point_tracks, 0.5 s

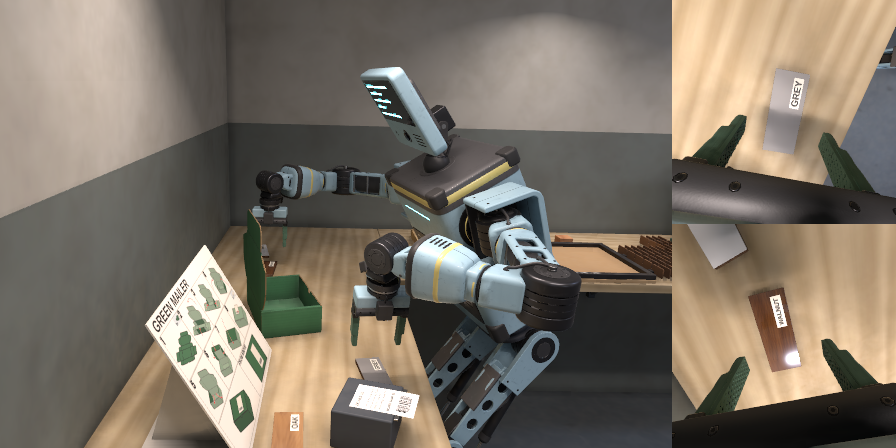R -222 63 1842, -3 96 28, 100 3 -1, 85. L 86 246 1175, -7 90 42, 99 1 15, 85. Base. Camera 631, 3 -97 -25
0: (269.0, 207.1, 1.809)
1: (253.8, 241.1, 1.842)
2: (284.7, 242.0, 1.841)
10: (381.1, 290.0, 1.124)
11: (398.8, 337.0, 1.183)
12: (351.2, 338.0, 1.167)
base: (0.000, 0.000, 0.000)

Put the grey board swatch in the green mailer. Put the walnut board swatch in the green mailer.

0: (267.7, 212.2, 1.813)
1: (253.5, 246.1, 1.848)
2: (282.9, 246.8, 1.847)
10: (383.0, 300.0, 1.120)
11: (399.4, 345.5, 1.182)
12: (354.4, 347.9, 1.164)
